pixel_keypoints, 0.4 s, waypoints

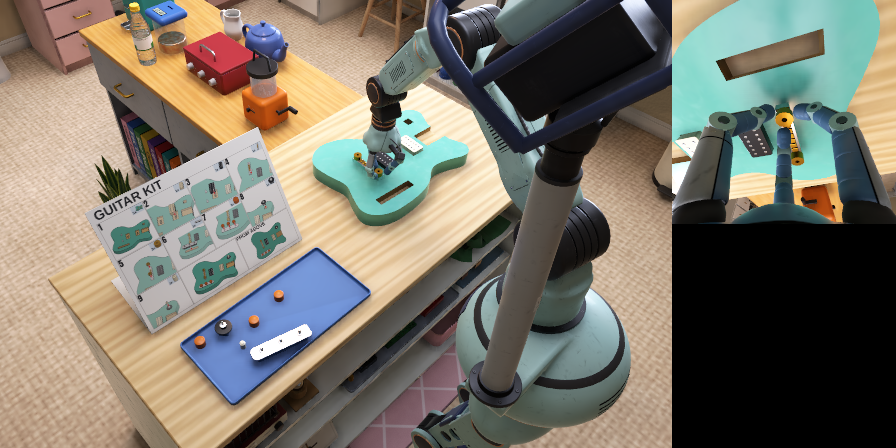R 113 -143 1531, -2 67 74, -100 -8 5, 26, tips 0 -21 146, 19 10 147, -19 11 146. Base. Camera 1105, 1 -68 -74

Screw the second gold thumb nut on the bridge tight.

R545364500549418501535417500t500504500i496498500m504498500 B500500500
